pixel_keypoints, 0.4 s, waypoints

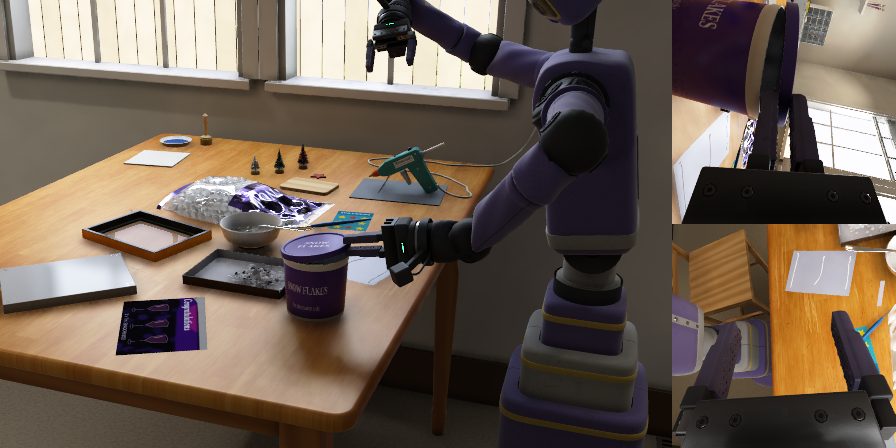R 101 -306 1595, -12 81 -57, -94 10 34, 68. L 25 32 1274, -95 5 32, -15 -94 -29, 9. Camera 580, 1 -94 -34

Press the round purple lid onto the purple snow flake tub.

R557193500 L593525500514510499518550502
